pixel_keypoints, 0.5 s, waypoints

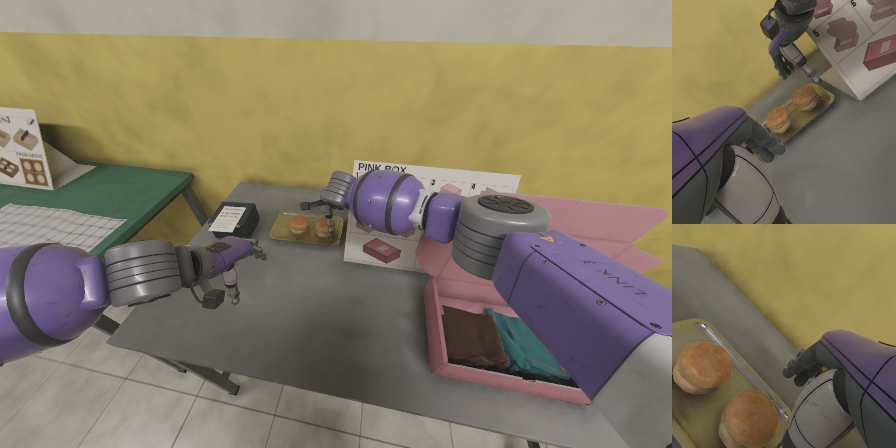R -25 -26 706, -2 63 78, -17 -77 62, 93, tips 15 -7 125, 21 101 126, 4 100 125, -13 101 122. L -190 112 493, 2 64 76, -28 74 -61, 93, tips 15 7 124, 21 -100 126, 4 -101 126, -13 -101 122. Base. Head 0 45. Camera 580, 0 -71 -71

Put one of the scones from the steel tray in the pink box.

R486463598i500500500m500500500r500500500 L391527501397613496425541504t500500501i500500500m500500500r500500500 B500500500 E500500
